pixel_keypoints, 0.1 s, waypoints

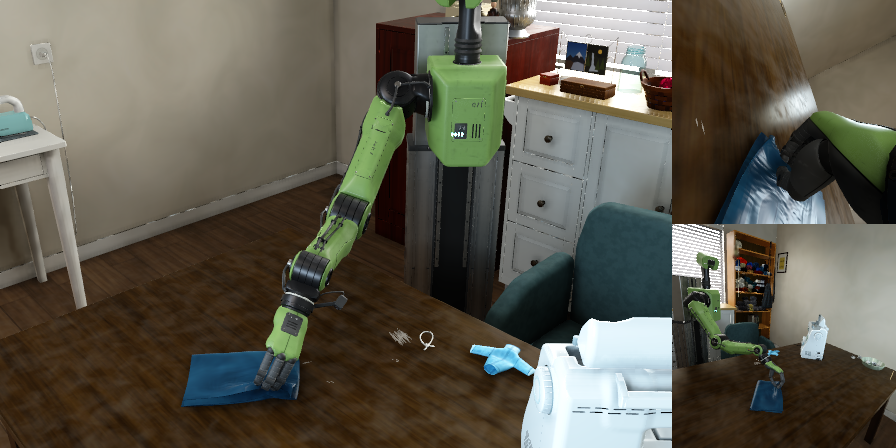R -121 299 1340, -41 84 35, -5 36 -93, 1, tips 16 46 118, 20 60 123, 4 63 123, -12 66 122. Camera 857, -2 -91 -42

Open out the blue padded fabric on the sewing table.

R461656504437726502436732506t502515494i500486496m500494499r500494500
